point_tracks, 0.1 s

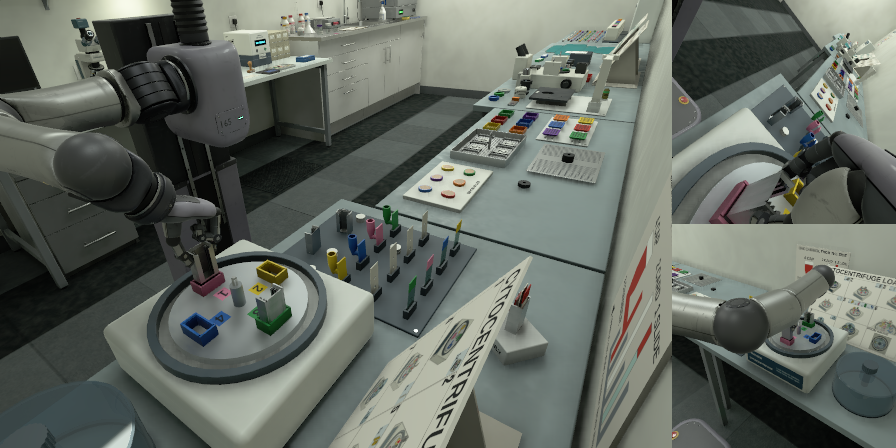R -199 42 568, 4 85 53, 59 -45 67, 18, tips 13 18 104, 13 59 105, 5 38 53, -8 36 47. Base. Camera 489, -5 -85 -52
0: (179.4, 177.4, 0.505)
1: (189.4, 257.8, 0.556)
2: (210.6, 245.0, 0.581)
3: (0.013, 0.018, 0.104)
4: (0.013, 0.059, 0.105)
5: (0.005, 0.038, 0.053)
6: (-0.008, 0.036, 0.047)
base: (0.000, 0.000, 0.000)

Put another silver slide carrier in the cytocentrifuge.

0: (181.4, 184.8, 0.510)
1: (195.6, 261.0, 0.566)
2: (208.1, 253.3, 0.581)
3: (0.016, 0.035, 0.100)
4: (0.014, 0.043, 0.100)
